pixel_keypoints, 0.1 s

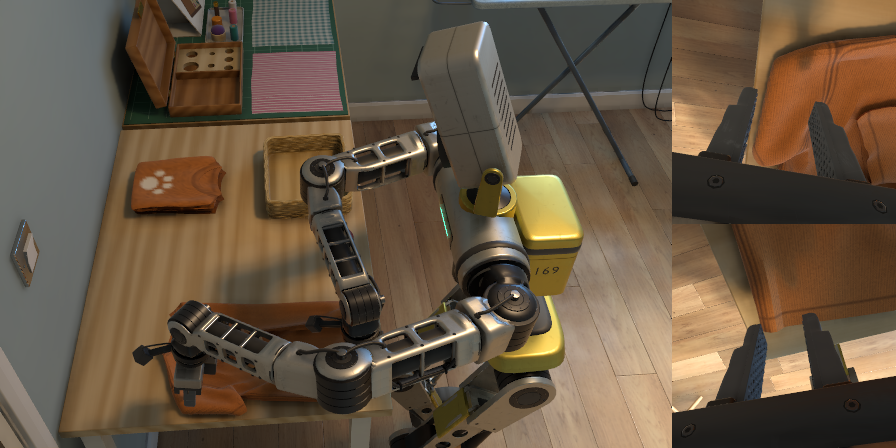R 43 285 1398, 0 70 72, -2 -72 70, 30. L -271 309 1361, -14 69 71, -1 -72 69, 42. Base. Camera 1271, 0 -69 -72

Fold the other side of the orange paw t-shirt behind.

R522664500522735500521702500 L356691500358723500354765500
